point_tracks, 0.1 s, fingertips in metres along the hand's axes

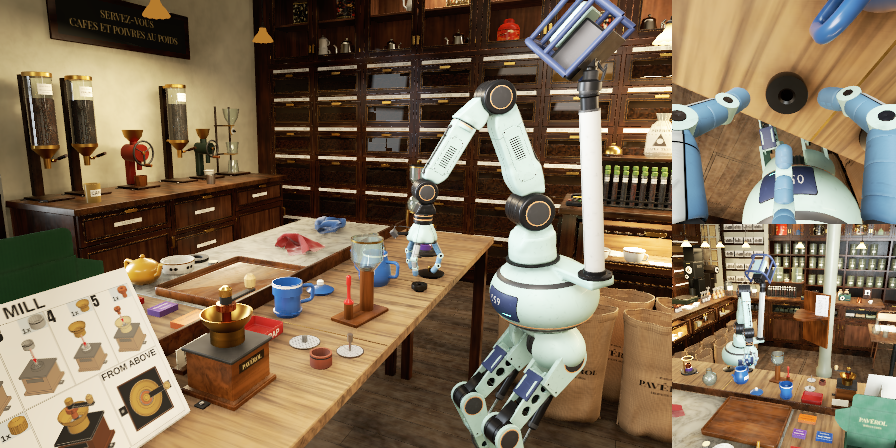R 271 143 1569, -2 98 21, 49 -17 85, 68, tips 0 -42 147, 36 21 147, -36 21 147. Base. Camera 536, 0 -98 -20
0: (421.3, 231.1, 1.544)
1: (414.5, 270.9, 1.532)
2: (423.9, 264.1, 1.607)
3 thumb: (0.000, -0.042, 0.147)
4 index: (0.036, 0.021, 0.147)
5 middle: (-0.036, 0.021, 0.147)
base: (0.000, 0.000, 0.000)

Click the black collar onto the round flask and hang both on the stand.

0: (421.0, 234.3, 1.544)
1: (414.6, 274.3, 1.530)
2: (423.9, 267.3, 1.605)
4 index: (0.037, 0.021, 0.146)
5 middle: (-0.037, 0.021, 0.147)
